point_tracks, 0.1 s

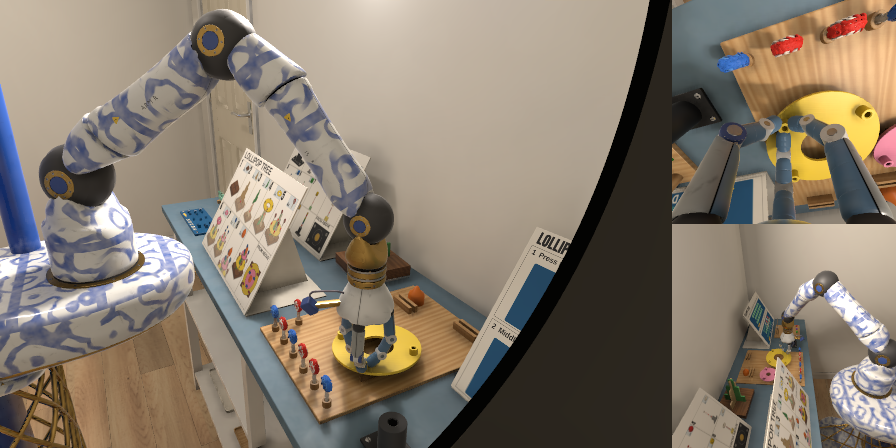R 46 226 770, -1 93 37, 31 -35 89, 8, tips 0 -12 146, 10 8 147, -11 6 146. Base. Camera 1345, 0 -93 -37
0: (364.8, 295.8, 0.726)
1: (360.4, 364.1, 0.757)
2: (364.7, 353.7, 0.783)
3: (0.000, -0.012, 0.146)
4: (0.010, 0.008, 0.147)
5: (-0.011, 0.006, 0.146)
base: (0.000, 0.000, 0.000)

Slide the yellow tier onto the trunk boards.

0: (364.9, 273.3, 0.734)
1: (359.8, 343.0, 0.763)
2: (365.4, 331.0, 0.794)
3: (0.000, 0.011, 0.133)
4: (-0.016, -0.012, 0.125)
5: (0.014, -0.007, 0.127)
